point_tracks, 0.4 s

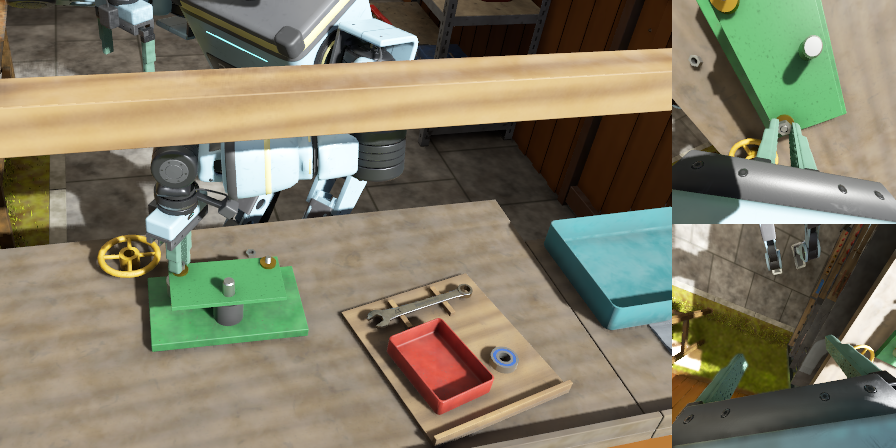R -402 -321 1481, -9 77 63, 78 45 -44, 110. L -262 62 1281, -10 77 62, -39 55 -74, 16. Base. Camera 1848, 10 -77 -63
0: (121.8, -2.6, 1.405)
1: (105.3, 45.0, 1.509)
2: (149.6, 69.0, 1.452)
10: (176.2, 203.3, 1.207)
11: (172.5, 266.5, 1.268)
12: (184.1, 253.8, 1.295)
base: (0.000, 0.000, 0.000)

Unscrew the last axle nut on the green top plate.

0: (121.6, -2.5, 1.405)
1: (105.1, 45.1, 1.510)
2: (149.3, 69.2, 1.452)
10: (176.6, 203.6, 1.206)
11: (177.0, 264.1, 1.274)
12: (179.9, 256.2, 1.289)
